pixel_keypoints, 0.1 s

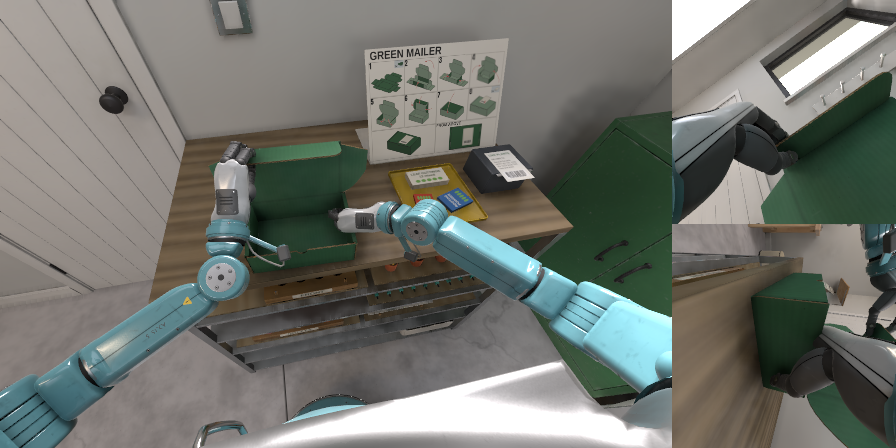R 24 -22 668, -19 -22 96, -98 9 -18, 4, tips 17 38 124, 21 56 124, 5 57 125. L -161 -121 500, 0 -64 77, 4 77 64, 3, tips 16 -37 123, 21 -55 125, 7 -55 126. Base. Camera 546, 0 -61 -79

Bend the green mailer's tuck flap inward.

R523510516512488509506490511t503532483i498481491m500490495 L376435443406417485400382471t500511501i500487500m499486500 B500500500
